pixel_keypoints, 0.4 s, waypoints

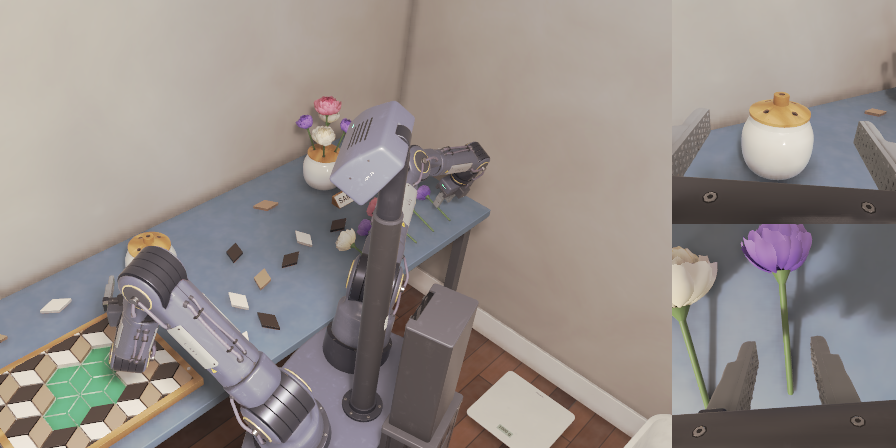R 333 -73 2151, -28 53 80, 79 -34 50, 40. L -456 131 1595, -14 -63 77, 99 -4 14, 110. Base. Camera 1322, 6 -78 -63

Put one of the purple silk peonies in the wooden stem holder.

R611433519591468521601462516 L299640500 B500500500
